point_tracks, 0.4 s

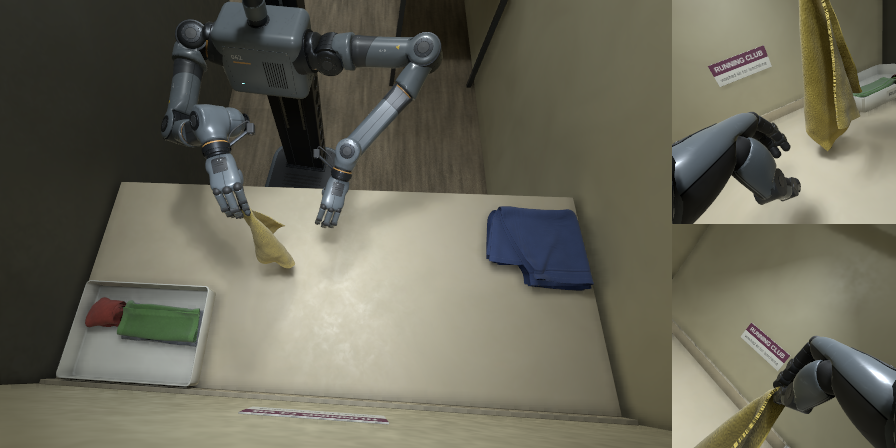R -221 -34 844, 19 80 57, 21 53 -82, 0, tips 15 36 124, 24 50 125, 6 53 126, -13 48 121. L -46 -30 1120, -31 55 78, 8 -80 60, 41, tips 17 -18 124, 26 -75 125, 6 -75 125, -15 -75 121. Base. Camera 1196, -4 -39 -92
0: (224.2, 164.1, 0.776)
1: (242.8, 206.9, 0.852)
2: (242.8, 211.0, 0.836)
3: (0.015, 0.036, 0.124)
4: (0.024, 0.050, 0.125)
5: (0.006, 0.053, 0.126)
6: (-0.013, 0.048, 0.121)
10: (331.9, 190.2, 1.027)
11: (321.6, 206.3, 1.138)
12: (319.7, 221.2, 1.102)
13: (0.017, -0.018, 0.124)
14: (0.026, -0.075, 0.125)
15: (0.006, -0.075, 0.125)
16: (-0.015, -0.075, 0.121)
base: (0.000, 0.000, 0.000)

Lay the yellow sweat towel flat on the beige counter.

0: (224.3, 164.1, 0.776)
1: (242.9, 206.9, 0.852)
2: (242.8, 211.0, 0.836)
3: (0.020, 0.069, 0.109)
4: (0.022, 0.033, 0.117)
5: (0.006, 0.041, 0.120)
10: (333.1, 191.1, 1.023)
11: (315.1, 205.6, 1.126)
12: (315.9, 221.2, 1.092)
13: (0.017, -0.019, 0.124)
14: (0.026, -0.076, 0.125)
16: (-0.015, -0.076, 0.121)
